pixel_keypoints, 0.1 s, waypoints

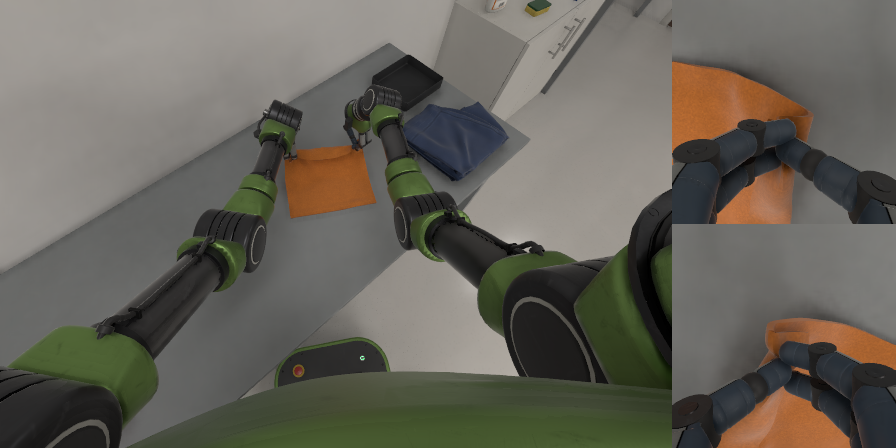R 62 -258 995, -1 39 92, 65 70 -29, 0, tips 0 -4 141, 12 6 145, -12 6 145. L -145 -222 977, -2 39 92, -24 -89 38, 0, tips 0 3 140, 12 -1 142, -12 -7 145. Base. Camera 883, 0 -44 -90

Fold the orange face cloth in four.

R520336511515374510519378510t500517490i500484492m500483492 L448351512452387511453394511t500485491i500511494m500517491 B500500500
